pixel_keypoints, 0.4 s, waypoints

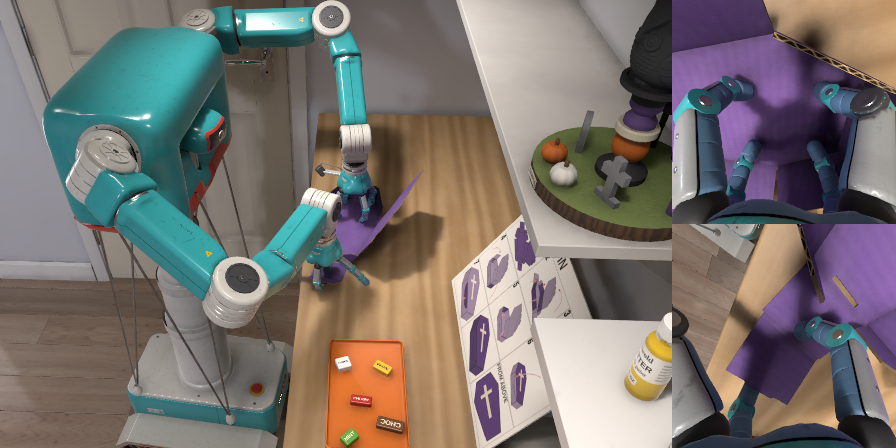R -28 120 1353, 1 72 70, 96 20 -22, 126, tips 0 -98 105, 21 0 123, 0 99 106, -22 0 123. L 46 -36 1531, 0 76 65, -49 -57 66, 69, tips 0 41 123, 42 0 123, 0 -41 123, -42 0 123. Base. Camera 998, 1 -75 -66

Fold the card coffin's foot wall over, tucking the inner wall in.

R494496534459558505520579505t500500500i504500500m500500500r500500499 L518426505509468503525495507t500500500i501500502m500500500r502500501 B500500500
